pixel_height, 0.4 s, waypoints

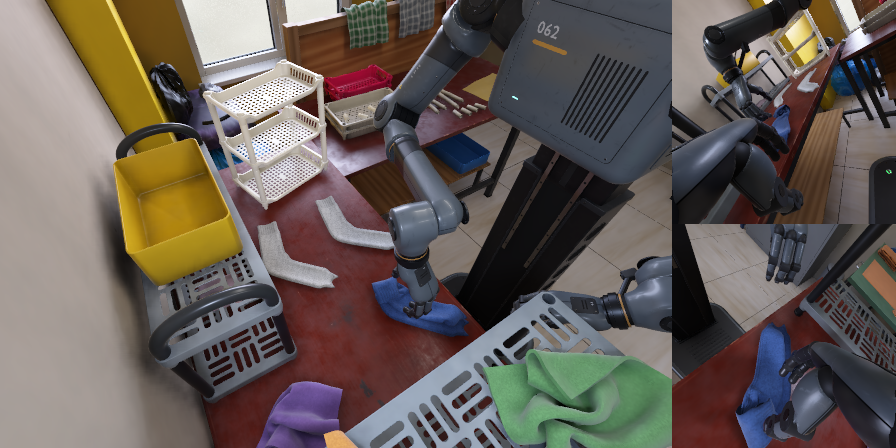R 142 662 384, -26 91 33, 57 42 -71, 57, tips 17 10 124, 27 84 124, 6 84 124, -16 84 121. L 408 686 317, -24 97 6, 93 25 -26, 52, tips 17 -12 124, 27 -81 124, 6 -81 124, -16 -82 121. Base. Camera 743, -2 75 66, 100 3 0

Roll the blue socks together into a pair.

R402280090471491474501t500500500i500501500m500500500r500500500 L532318057500500500501t500500500i500500500m500500500r500500500 B500500500
